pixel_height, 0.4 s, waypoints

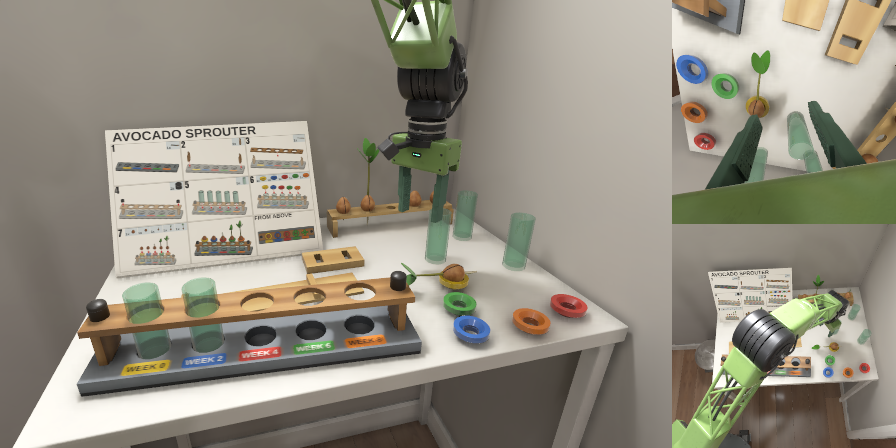R 152 268 662, 0 100 0, -69 0 72, 62. Base. Camera 402, 0 40 92, 100 1 0

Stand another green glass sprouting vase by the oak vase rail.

R440203126501498500499 B500500500
